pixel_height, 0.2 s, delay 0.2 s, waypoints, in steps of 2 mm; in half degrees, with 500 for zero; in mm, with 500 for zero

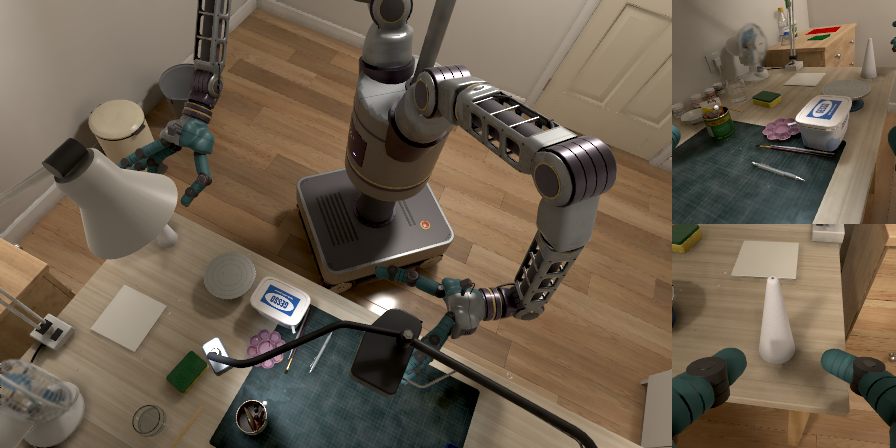R -408 1151 754, -28 52 -81, -94 0 33, 73, tips 0 -52 232, 37 164 206, 0 49 234, -37 164 206. L 229 1070 369, -99 10 -7, -5 17 98, 202, tips 0 119 232, 37 -164 206, 0 -117 234, -37 -164 206. Camera 2017, 7 86 50, 100 -8 0

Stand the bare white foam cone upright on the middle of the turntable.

R169202426500500500501t500501499i500501500m500500500r500501500 L389310473500500500500t500500500i500500500r500500500
